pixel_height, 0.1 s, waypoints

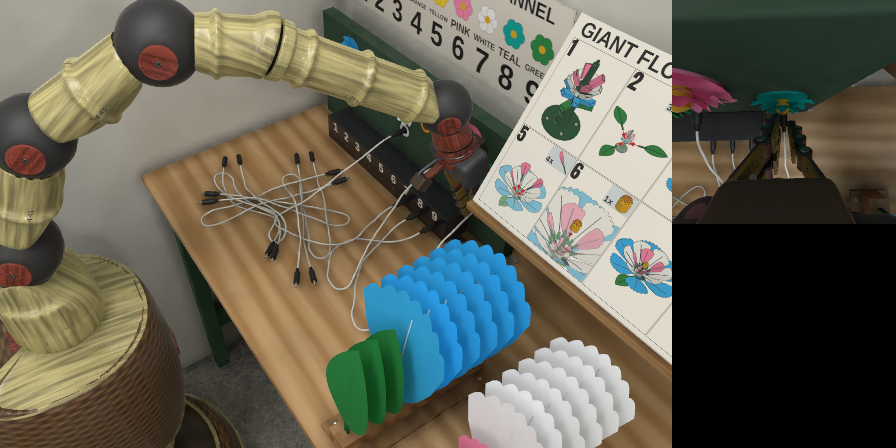R 227 793 830, 30 93 20, 55 0 -84, 11. Camera 919, -3 71 71, 100 4 0

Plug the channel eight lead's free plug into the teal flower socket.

R474203131512500483497
